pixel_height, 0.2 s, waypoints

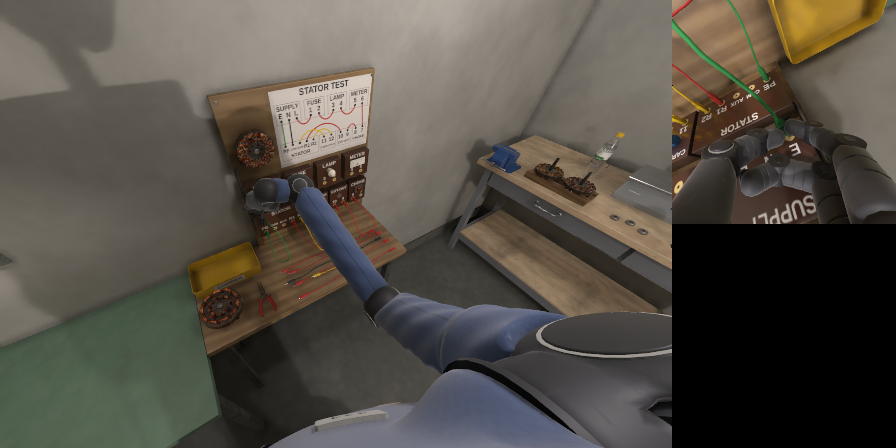R -295 642 717, -35 74 57, -93 -34 -13, 0, tips 0 -10 173, 15 9 173, -15 -25 120. Base. Head -20 45. Camera 930, 0 72 70, 100 0 0

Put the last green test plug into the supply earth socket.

R259205288500500500500t500519489i500480490m500500500 B500500500
